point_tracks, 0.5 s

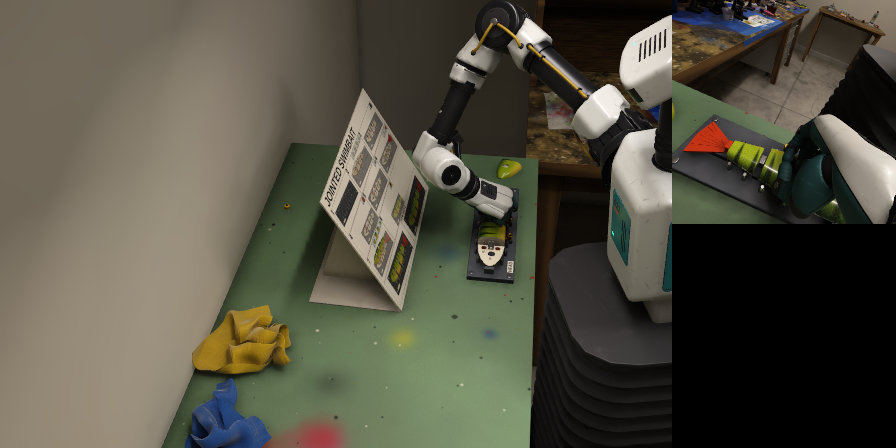R 351 -20 1893, 15 51 85, 98 5 -20, 0, tips 19 41 102, 19 54 104, 6 43 71, -10 40 63, -21 39 57. Base. Camera 1226, -5 -78 -63
0: (494.2, 184.3, 1.791)
1: (489.0, 213.9, 1.895)
2: (498.2, 214.4, 1.891)
3: (0.019, 0.041, 0.102)
4: (0.019, 0.054, 0.104)
5: (0.006, 0.043, 0.071)
6: (-0.010, 0.040, 0.063)
7: (-0.021, 0.039, 0.057)
base: (0.000, 0.000, 0.000)

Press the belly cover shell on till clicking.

0: (495.6, 181.3, 1.786)
1: (486.7, 211.0, 1.891)
2: (503.1, 211.7, 1.884)
3: (0.017, 0.024, 0.107)
4: (0.017, 0.067, 0.107)
5: (0.006, 0.043, 0.072)
6: (-0.010, 0.041, 0.066)
7: (-0.021, 0.039, 0.058)
